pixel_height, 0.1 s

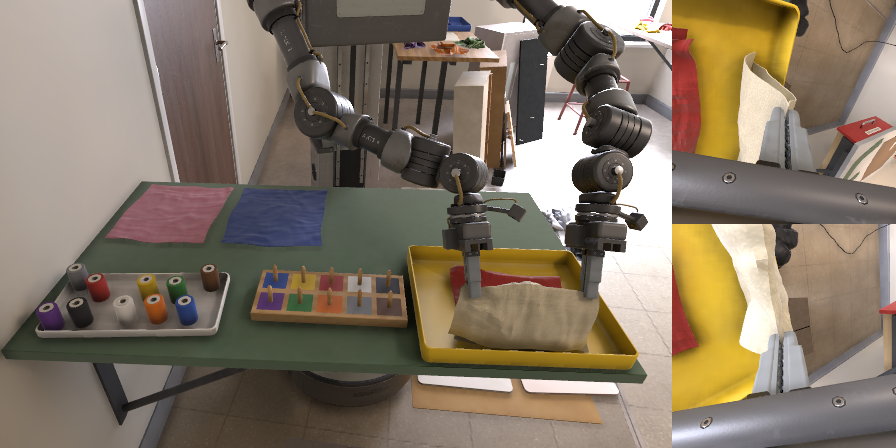R 254 540 601, 9 82 -56, -4 -56 -83, 2. L 454 531 593, -9 83 -55, -4 -56 -83, 2. Base. Camera 664, 1 55 83, 100 -1 0

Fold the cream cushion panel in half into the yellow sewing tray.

R471287117500500500498 L584287126500500500499 B500500500
